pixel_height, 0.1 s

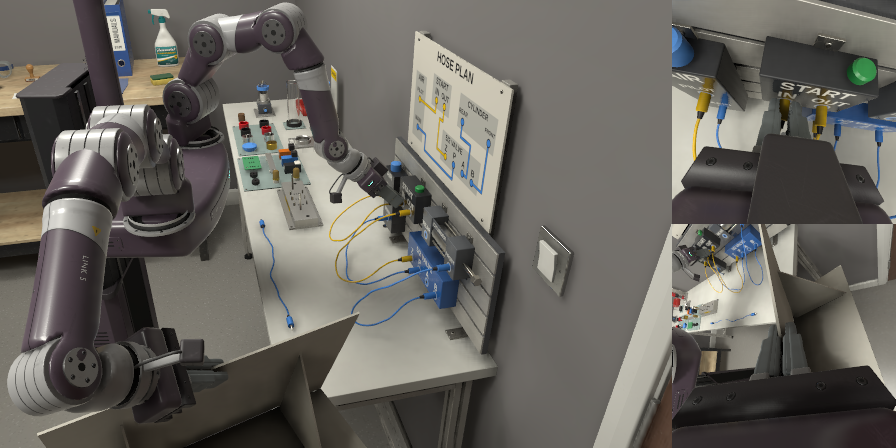R -159 537 528, 48 62 62, 38 49 -78, 7. L 145 659 1230, 70 70 16, 23 0 -97, 13. Base. Camera 847, 0 51 86, 100 0 0

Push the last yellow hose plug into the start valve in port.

R213372310500500500493 L395198188501499497487 B500500500
